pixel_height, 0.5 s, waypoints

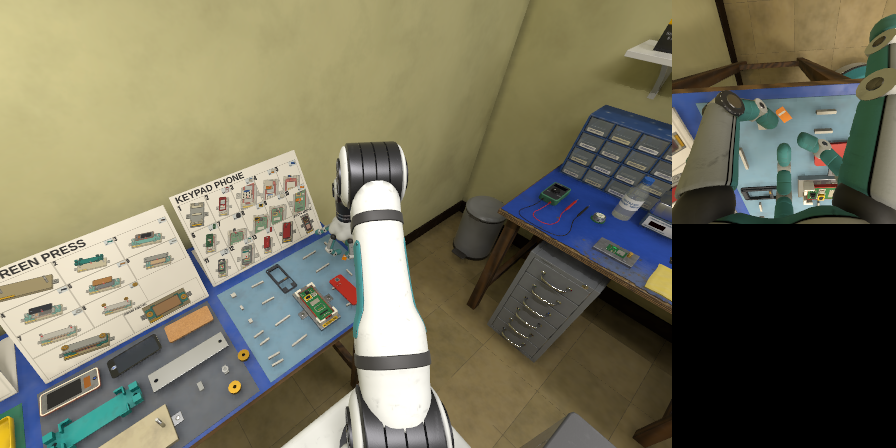R 31 812 733, 0 100 0, -33 0 -94, 32, tips 0 -24 132, 112 -36 129, 14 19 133, -14 20 133, -112 -36 130. Base. Camera 850, 0 69 73, 100 0 0

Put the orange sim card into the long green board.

R344257000500500500501i500500500m500500500r500500500l499499499
